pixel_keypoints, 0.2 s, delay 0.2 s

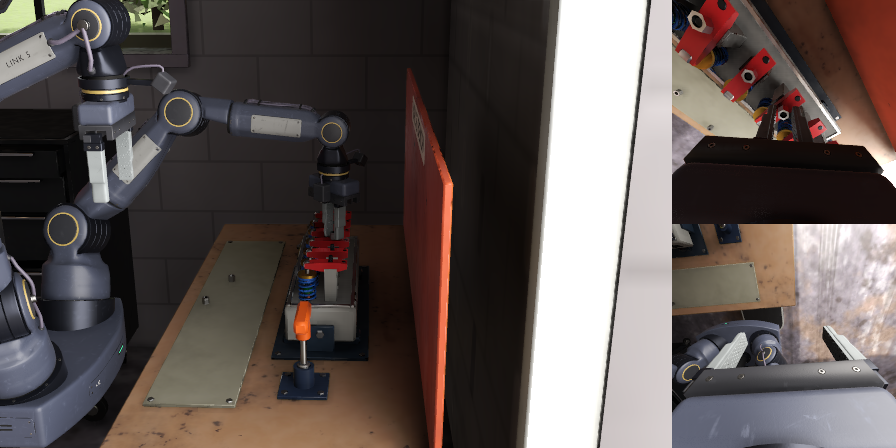R -320 -61 1144, 0 95 31, -4 31 -95, 110. L -5 17 1698, 0 95 31, 69 23 -69, 22. Base. Camera 738, -1 -95 -32

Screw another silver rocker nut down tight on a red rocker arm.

R271312500292419500264455500 L497430500507510510487511491 B500500500
